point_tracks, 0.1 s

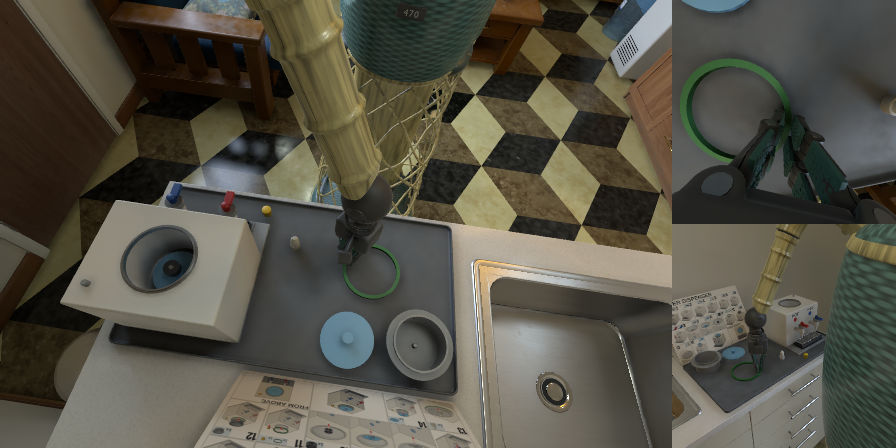R 37 64 738, -6 47 88, -76 -59 26, 11. Base. Camera 708, 6 -46 -88
0: (357.4, 227.2, 0.632)
1: (356.2, 255.0, 0.734)
2: (345.8, 246.7, 0.742)
base: (0.000, 0.000, 0.000)

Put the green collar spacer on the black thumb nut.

0: (356.9, 225.0, 0.624)
1: (353.9, 251.9, 0.727)
2: (347.1, 246.5, 0.732)
